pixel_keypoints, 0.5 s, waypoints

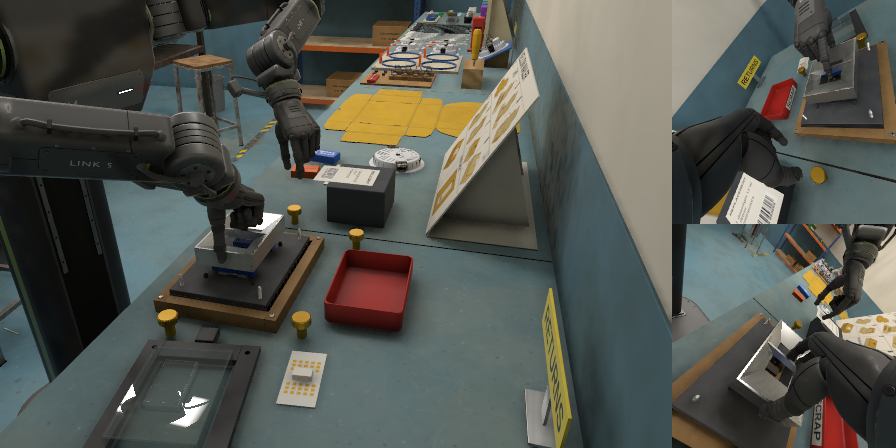R -150 26 778, 1 88 47, 27 -45 85, 42, tips 13 1 104, 12 75 105, 5 37 54, -8 34 49, -18 34 44. L -76 -99 940, 0 88 47, -50 -41 76, 21, tips 13 -16 105, 12 -63 106, 6 -36 62, -9 -33 55, -18 -33 50. Base. Camera 473, -1 -88 -47

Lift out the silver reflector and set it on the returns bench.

R388407496389533504403510488t500516500i501483500m500501499r500502498l500500500 L454316500452409502463422498t500501500m500500500r500500500l500500500 B500500500
